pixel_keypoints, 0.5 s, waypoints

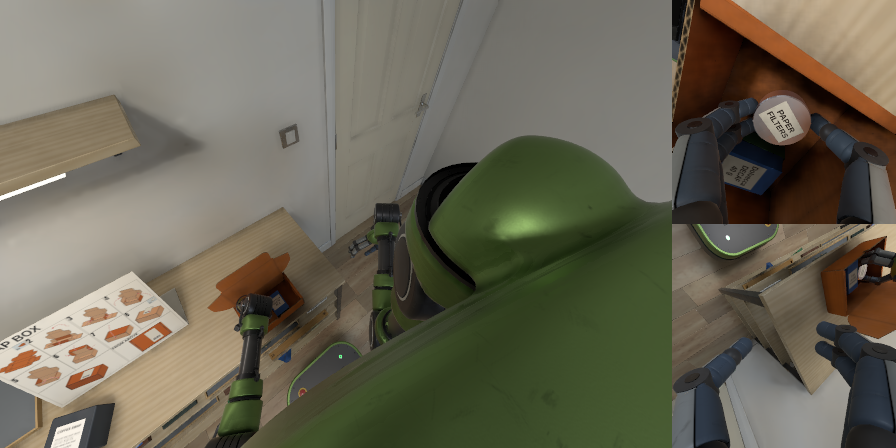R 96 115 892, -54 62 57, -77 -10 -63, 68, tips 0 -43 146, 12 42 147, -12 41 146. L -310 361 897, 0 57 82, -91 -33 23, 52, tips 0 34 145, 12 -35 147, -12 -35 147. Base. Camera 1778, 0 -57 -82

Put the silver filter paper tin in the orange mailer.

R542515500531542504514541496t500500500i500500500 L414622511417629508429639512t500492498i500507499m500508499 B500500500
